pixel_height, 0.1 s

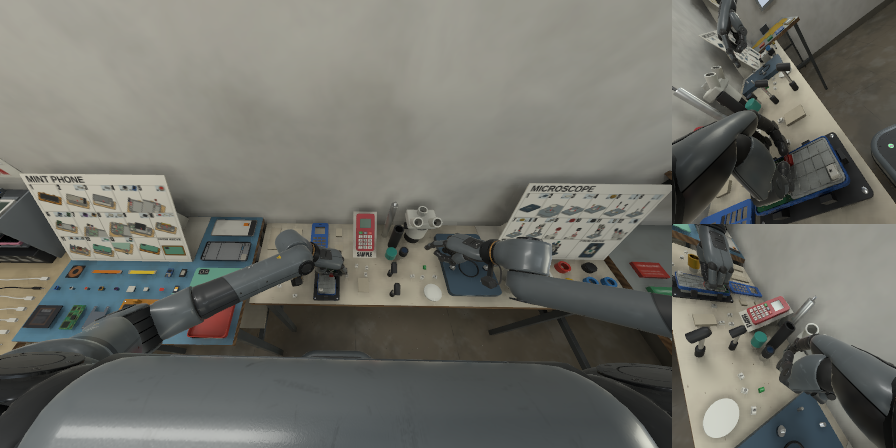R 333 624 290, -1 100 -1, -55 0 84, 0, tips 36 77 94, 30 110 121, 6 40 65, -13 37 60. L -13 721 289, 1 100 0, -99 1 -15, 1, tips 17 -33 108, 25 -56 109, 6 -44 67, -13 -41 60. Base. Camera 757, 0 83 56, 100 0 0

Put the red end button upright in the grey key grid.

R445260133t500501500i500500500m500500500r500499500 L331272034500500500499t501497499i500502499m500500500r500500500 B500500500
